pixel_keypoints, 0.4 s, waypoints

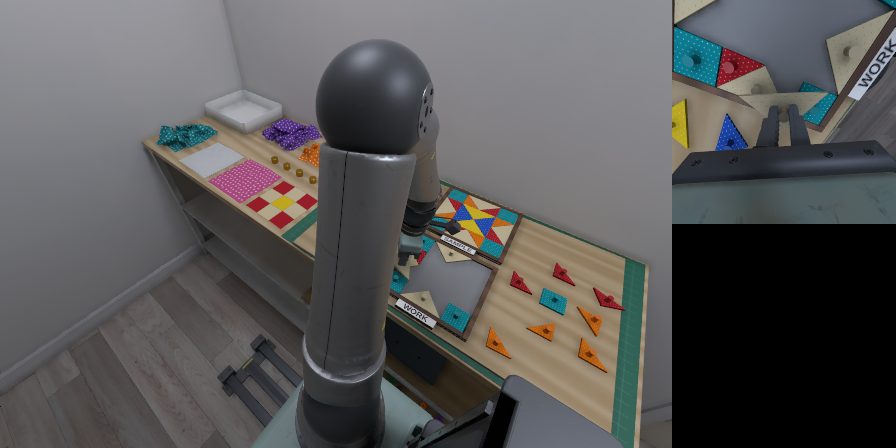R 174 90 739, -1 69 73, -17 71 -68, 12. Base. Camera 1486, 0 -69 -72

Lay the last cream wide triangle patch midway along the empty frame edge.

R630530446614571446613580457 B500500500
